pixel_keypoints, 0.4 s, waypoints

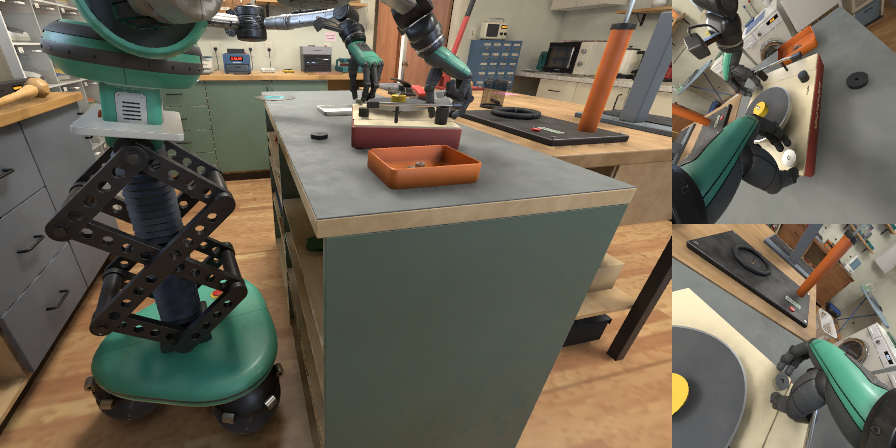R 244 -255 760, -3 89 46, 99 -3 11, 34, tips 15 22 124, 24 70 125, 6 71 125, -10 40 59, -22 40 53. L 69 -357 930, -2 88 48, -55 -41 73, 33, tips 16 -22 124, 24 -71 125, 7 -70 126, -10 -41 60, -22 -40 54. Base. Camera 1057, 1 -88 -47

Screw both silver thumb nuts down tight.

R615244499600335476612330522t500499500i499501500m500501501r500500504l501499505 L526238502513309487535310516t499501500i500499500m500499500r500500503l500500504 B500500500
